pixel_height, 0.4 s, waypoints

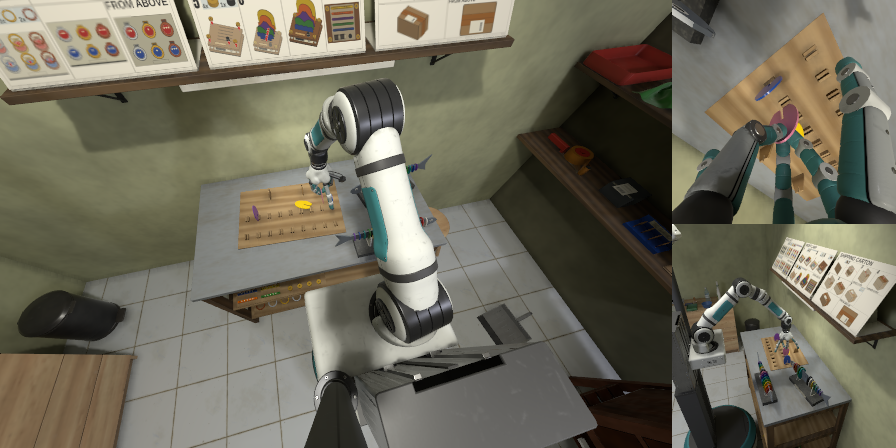R -63 753 615, 0 100 0, -98 0 -18, 2, tips 0 -8 146, 90 -29 145, 6 7 148, -7 7 147, -92 -30 144. Base. Head -14 59. Camera 897, 0 86 51, 100 0 0

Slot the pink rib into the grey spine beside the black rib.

R333179204499494500498t500505497i499501501m493493495r505495496l503501501 B500500500
